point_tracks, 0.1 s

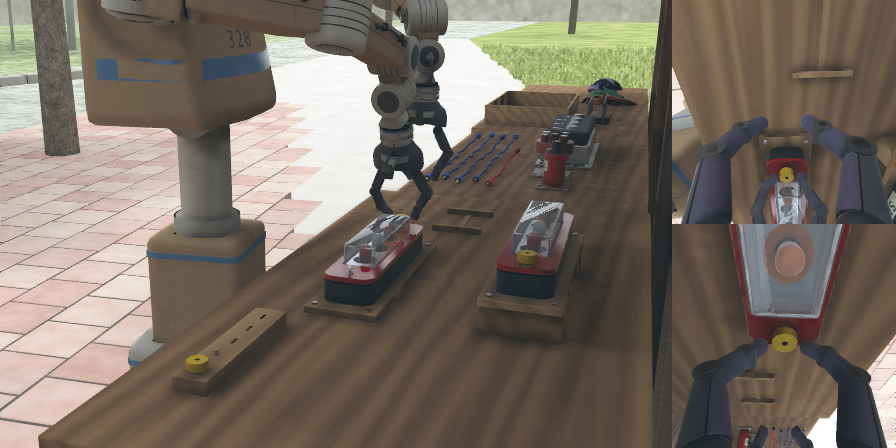R 124 -24 1476, 10 85 51, -93 -10 34, 33, tips 0 -25 146, 0 25 146. L 176 -104 1594, 0 96 27, 93 9 -34, 34, tips 0 26 146, 0 -25 147. Base. Camera 476, 0 -96 -28
0: (397.0, 153.4, 1.415)
1: (414.4, 211.7, 1.467)
2: (387.3, 209.2, 1.485)
3: (0.000, -0.025, 0.146)
4: (0.000, 0.025, 0.146)
10: (422.8, 113.2, 1.561)
11: (434.1, 172.9, 1.585)
12: (408.3, 171.0, 1.603)
13: (0.000, 0.026, 0.146)
14: (0.000, -0.025, 0.147)
base: (0.000, 0.000, 0.000)

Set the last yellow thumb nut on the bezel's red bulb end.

0: (394.0, 140.1, 1.395)
1: (413.1, 199.8, 1.447)
2: (382.5, 197.2, 1.466)
3: (0.000, -0.028, 0.146)
4: (0.000, 0.027, 0.147)
10: (422.8, 113.1, 1.561)
11: (434.2, 172.9, 1.585)
12: (408.2, 171.0, 1.603)
13: (0.000, 0.026, 0.145)
